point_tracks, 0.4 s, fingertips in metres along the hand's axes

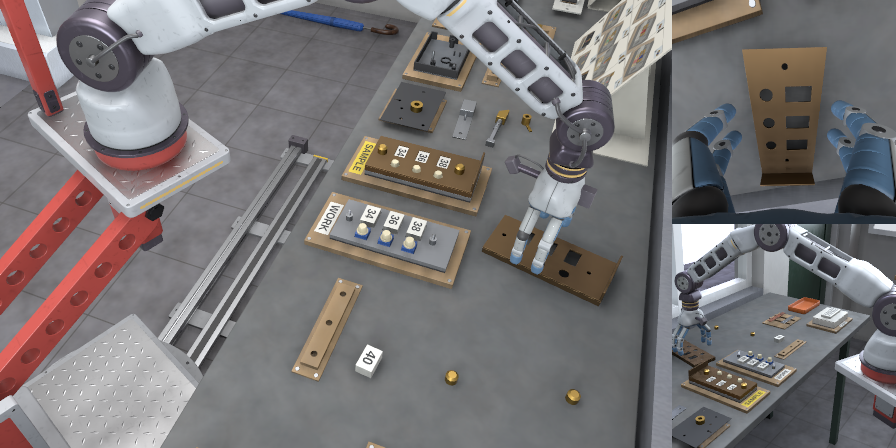R 345 23 1064, 0 69 72, 56 -60 57, 107, tips 18 -62 146, 18 61 147, -18 62 147, -18 -62 147. Base. Camera 830, 1 -69 -72
0: (558.9, 184.1, 0.977)
1: (525.6, 260.6, 1.028)
2: (554.3, 214.3, 1.101)
3 thumb: (0.018, -0.062, 0.146)
4 index: (0.018, 0.061, 0.147)
5 middle: (-0.018, 0.062, 0.147)
6 ring: (-0.018, -0.062, 0.147)
base: (0.000, 0.000, 0.000)

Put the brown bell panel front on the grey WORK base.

0: (558.4, 185.6, 0.980)
1: (525.2, 261.8, 1.031)
2: (554.2, 215.5, 1.103)
4 index: (0.018, 0.062, 0.147)
